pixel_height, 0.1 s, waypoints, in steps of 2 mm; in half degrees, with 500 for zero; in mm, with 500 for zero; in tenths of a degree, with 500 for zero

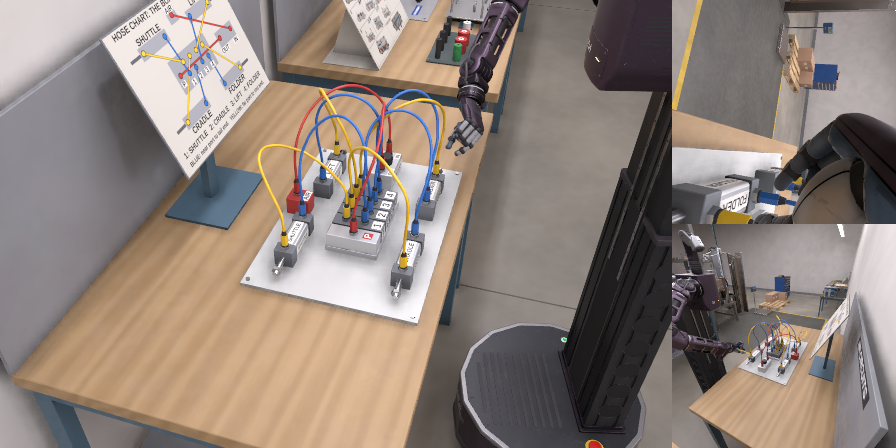R 273 862 1320, -63 68 -37, 45 -8 -89, 11, tips 13 22 104, 13 56 105, 5 36 63, -8 34 55, -18 33 51. Base. Camera 1839, 0 64 77, 100 1 0

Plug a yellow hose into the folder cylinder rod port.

R475128509500500500501t501499500i500500500m500500500r500499500l500500500 B500499500
